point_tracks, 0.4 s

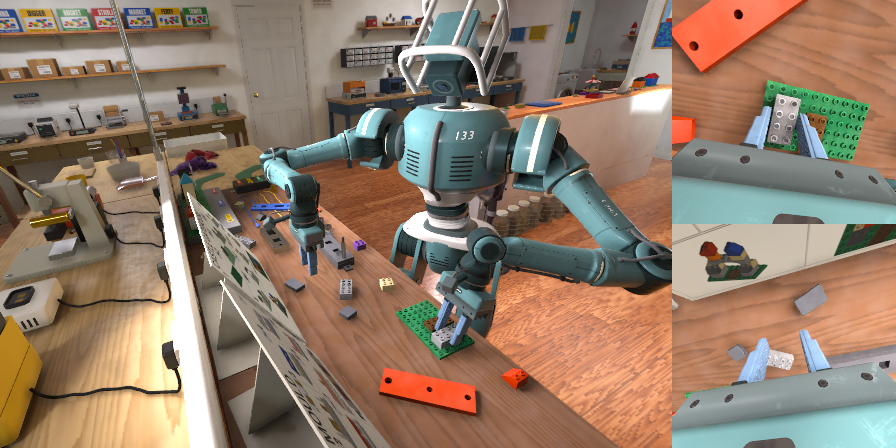R -69 106 882, 5 90 44, -44 -38 82, 44. L 242 233 742, -25 92 31, -43 -39 81, 36. Base. Camera 583, -6 -89 -45
0: (304.0, 222.2, 0.828)
1: (312.7, 270.3, 0.856)
2: (303.5, 258.4, 0.907)
10: (467.8, 283.0, 0.704)
11: (438.4, 322.8, 0.765)
12: (456.7, 339.8, 0.719)
base: (0.000, 0.000, 0.000)

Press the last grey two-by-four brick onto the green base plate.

0: (315.9, 223.4, 0.837)
1: (324.1, 271.1, 0.863)
2: (310.9, 260.5, 0.911)
10: (479.0, 271.5, 0.685)
11: (447.8, 312.8, 0.746)
12: (466.6, 329.8, 0.700)
